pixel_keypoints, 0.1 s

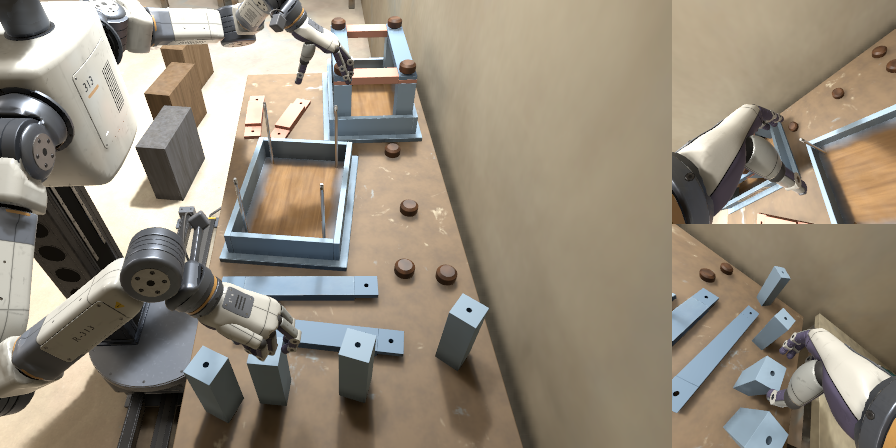R -114 179 695, 1 69 73, 100 6 -7, 61, tips 15 9 124, 24 84 125, 6 85 125, -10 40 66, -22 39 60. L -30 -343 1063, 1 68 73, -100 3 -2, 96, tips 15 12 123, 21 -106 124, 4 -106 125, -13 -107 122, -28 -104 102. Camera 821, -1 -68 -73

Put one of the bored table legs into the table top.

R414606504t500500500i500499500m500500500r500500500l500500500 L485207500
